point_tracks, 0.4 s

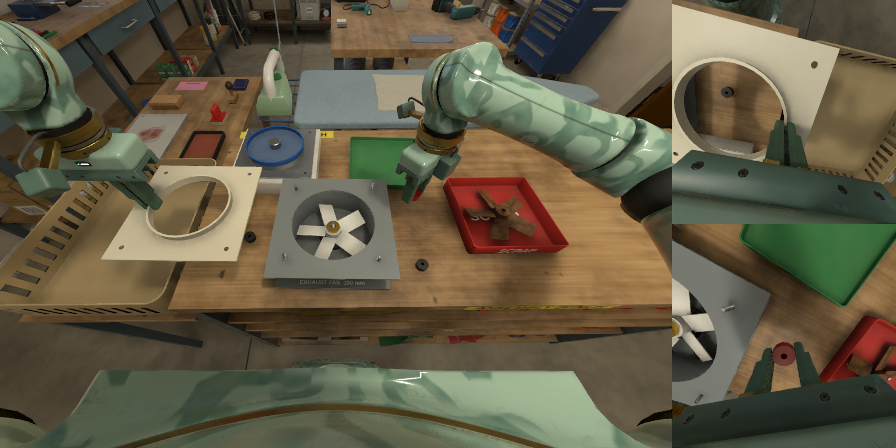R 161 -66 464, 0 55 84, 77 -54 35, 29. L -324 -39 390, 0 54 84, -100 -1 1, 3. Base. Camera 447, 0 -55 -84
0: (434.0, 142.0, 0.364)
1: (405.0, 197.1, 0.455)
2: (420.1, 185.7, 0.472)
10: (84.4, 142.0, 0.289)
11: (142.4, 200.3, 0.390)
12: (155.7, 200.5, 0.390)
base: (0.000, 0.000, 0.000)

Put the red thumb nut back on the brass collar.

0: (389.3, 131.9, 0.314)
1: (375.6, 193.6, 0.409)
2: (377.4, 185.8, 0.420)
10: (83.8, 141.7, 0.289)
11: (143.1, 200.2, 0.390)
12: (154.6, 200.3, 0.390)
